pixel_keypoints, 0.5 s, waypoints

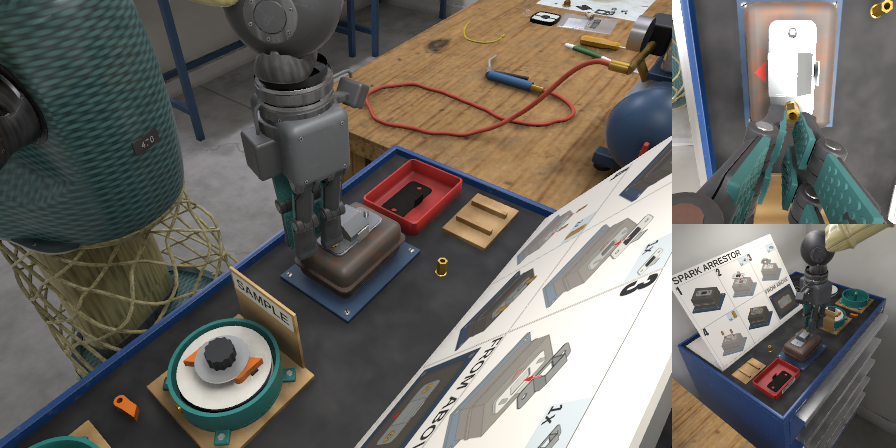R -24 7 515, 6 74 67, 53 55 -65, 9. Camera 438, -5 -74 -67

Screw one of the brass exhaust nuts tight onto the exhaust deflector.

R485367480473521466516517502
